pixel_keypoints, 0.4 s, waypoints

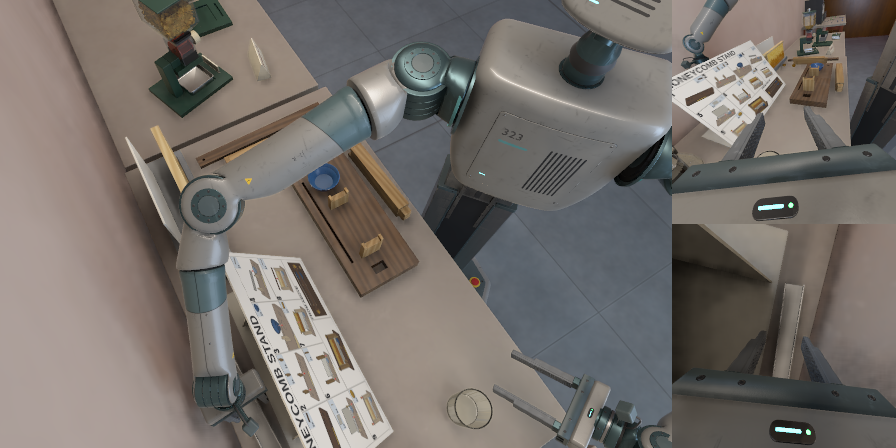R -204 436 1000, 7 52 85, -84 49 -24, 66. L 357 309 869, -75 -32 58, 59 -73 35, 73. Base. Camera 1178, 1 -42 -91

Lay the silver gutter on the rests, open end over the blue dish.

R404764566 L732771500 B500500500
